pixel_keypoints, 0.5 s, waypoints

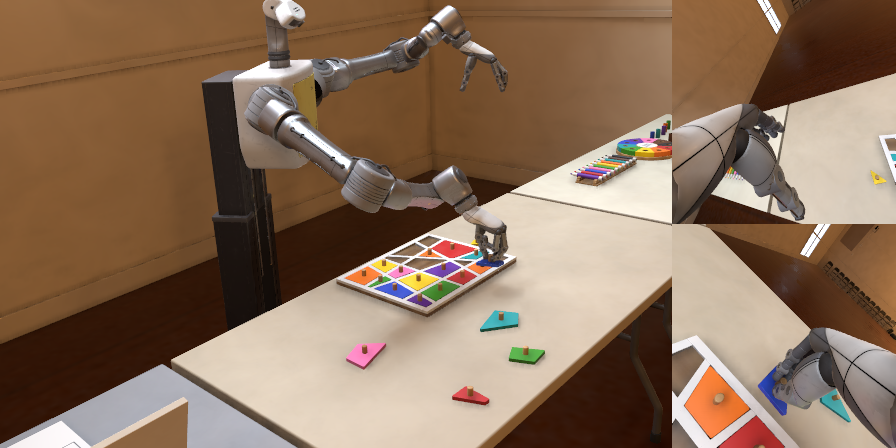R 429 86 1956, 6 93 35, 86 13 -49, 5, tips 17 38 134, 26 58 136, 7 61 135, -11 44 67. L 459 -428 2213, 7 93 36, -97 -2 25, 104, tips 9 10 133, 25 -112 135, 7 -113 135, -11 -113 131. Base. Camera 892, -7 -93 -35

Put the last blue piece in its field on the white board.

R657470554654526551660527554t500504499i500498499m500498499r500500500 L644237500624296500664295500 B500500500
